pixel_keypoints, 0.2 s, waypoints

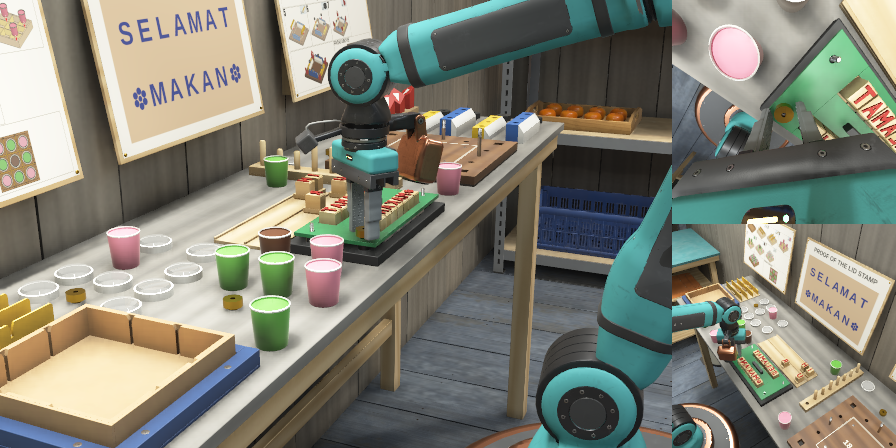R 41 4 1284, 1 95 31, -48 -27 83, 33. Camera 455, -1 -95 -31

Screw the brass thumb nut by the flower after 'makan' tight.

R527383500545505516509504484
